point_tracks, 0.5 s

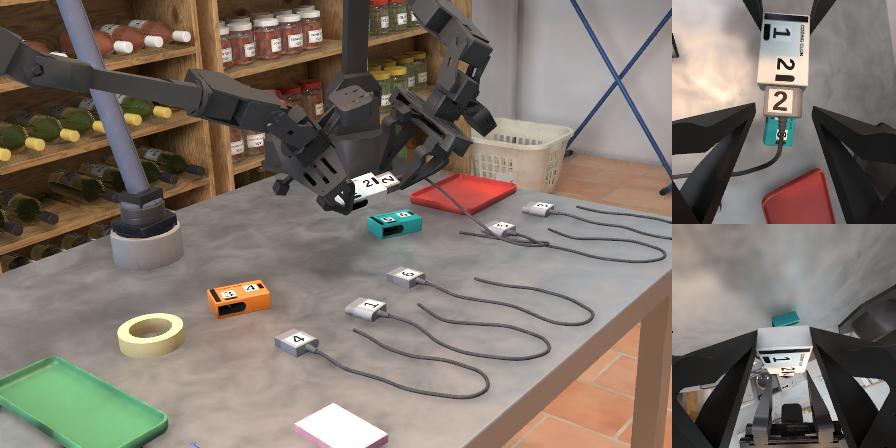R 5 -37 1202, 43 50 75, -49 -57 66, 44. L 86 -74 1235, -48 81 33, -49 -56 66, 51. Camera 1268, -5 -94 -35
0: (298.5, 148.6, 1.112)
1: (349.7, 209.8, 1.181)
2: (327.2, 184.7, 1.224)
10: (438.2, 100.6, 1.196)
11: (381.8, 159.3, 1.259)
12: (408.5, 185.2, 1.212)

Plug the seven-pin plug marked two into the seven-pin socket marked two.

0: (298.2, 149.3, 1.112)
1: (348.8, 209.7, 1.182)
2: (327.6, 185.9, 1.222)
10: (449.7, 86.6, 1.200)
11: (392.3, 145.3, 1.263)
12: (419.4, 170.9, 1.216)
